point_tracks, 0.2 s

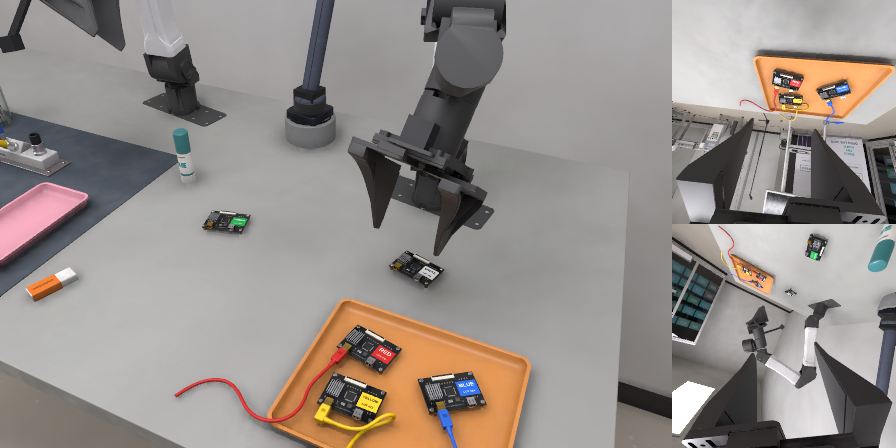R -314 -254 747, 81 58 0, 6 -8 100, 75. L 82 9 621, -38 92 11, 81 38 -45, 75. Camera 531, 0 -80 -61
0: (30.8, -16.3, 0.747)
1: (84.9, 25.3, 0.700)
2: (118.6, 43.7, 0.794)
10: (450.6, 131.2, 0.608)
11: (445.8, 248.3, 0.600)
12: (372.7, 215.2, 0.643)

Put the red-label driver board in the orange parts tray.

done
